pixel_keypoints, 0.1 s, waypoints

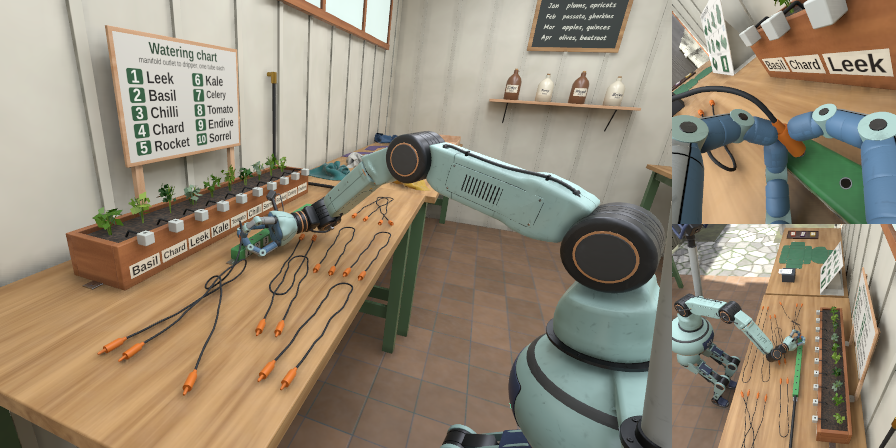R -240 38 915, -84 26 -48, -24 62 74, 8, tips 0 -13 131, 14 4 132, -8 -3 131. Base. Camera 418, 6 -94 -35

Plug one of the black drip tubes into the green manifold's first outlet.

R447508505404524509404531502t500508496i486494491m511503493 B500500500
